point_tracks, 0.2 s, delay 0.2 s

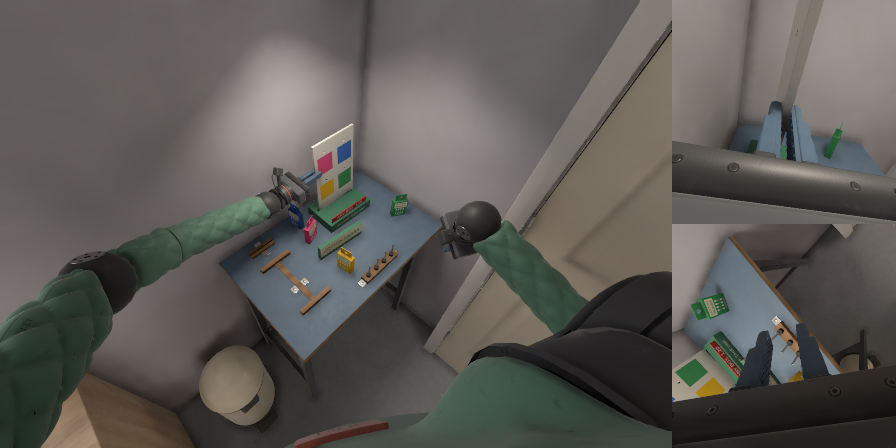R 303 51 848, 2 27 96, 22 94 -27, 27. L -66 -172 1055, 73 -55 40, 68 56 -48, 8. Base. Head -23 49. Camera 1693, 0 -65 -76
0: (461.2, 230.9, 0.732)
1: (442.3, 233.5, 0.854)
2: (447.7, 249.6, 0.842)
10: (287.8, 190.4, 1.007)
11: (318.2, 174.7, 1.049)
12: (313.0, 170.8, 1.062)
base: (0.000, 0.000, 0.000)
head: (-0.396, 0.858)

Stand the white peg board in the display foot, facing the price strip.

0: (461.1, 231.0, 0.732)
1: (442.3, 233.5, 0.854)
2: (447.6, 249.6, 0.842)
10: (286.7, 191.4, 1.006)
11: (316.5, 175.2, 1.049)
12: (312.7, 172.4, 1.059)
